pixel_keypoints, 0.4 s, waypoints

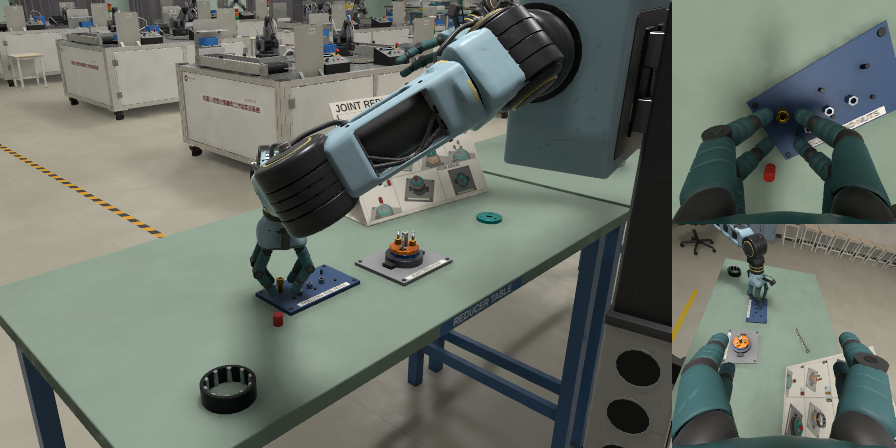R 189 -311 1260, -69 70 -19, -64 -47 61, 112, tips 19 -66 131, 19 66 131, -19 66 131, -19 -66 131. L -94 103 1064, -2 89 45, 97 -9 22, 21, tips 18 19 131, 19 -19 131, -19 -19 131, -19 18 131. Base. Camera 525, -1 -93 -37

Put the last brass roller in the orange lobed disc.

R625223500612293500566263500r500500500 L444495500453584499438586501t500491500i500507500m500507500r500494500 B500500500
